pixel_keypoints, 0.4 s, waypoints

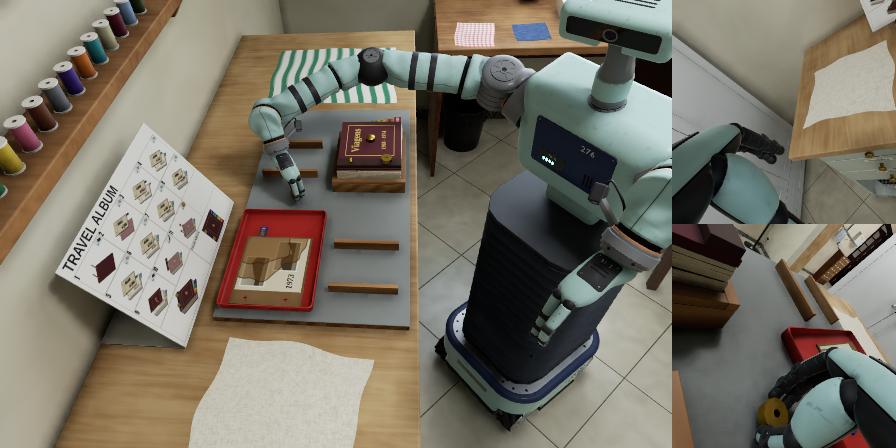R -105 -83 1240, 8 66 75, 41 67 -62, 22, tips 13 20 104, 20 54 105, 5 55 105. L 309 124 651, 8 66 75, 82 -47 32, 81, tips 13 10 103, 18 -89 104, 3 -90 105. Base. Camera 1798, -8 -66 -75

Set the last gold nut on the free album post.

R452396499457445494461455503t501517496i499495498m500493497 L753556500749605500699664500 B500500500
